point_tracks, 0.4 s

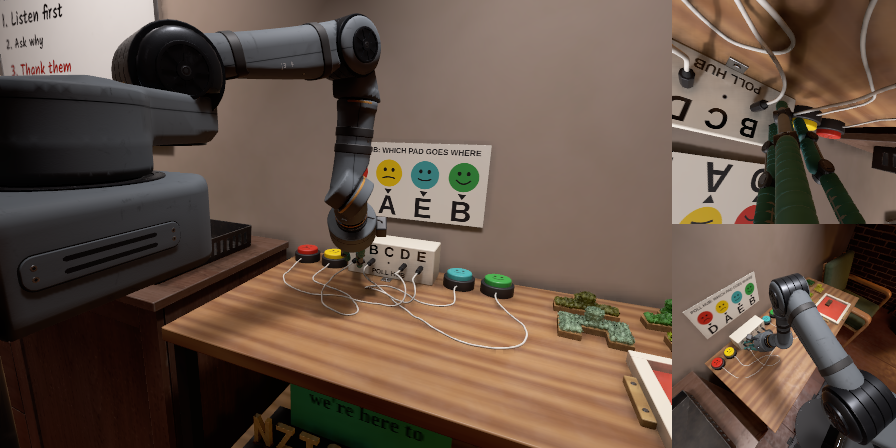R 48 81 941, 9 46 88, -54 77 -35, 25. Base. Camera 356, 2 -97 -24
0: (352.4, 234.6, 0.835)
1: (359.2, 248.6, 0.949)
2: (349.9, 263.0, 0.933)
base: (0.000, 0.000, 0.000)

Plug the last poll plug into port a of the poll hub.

0: (351.5, 222.4, 0.801)
1: (358.7, 238.5, 0.915)
2: (348.9, 253.3, 0.899)
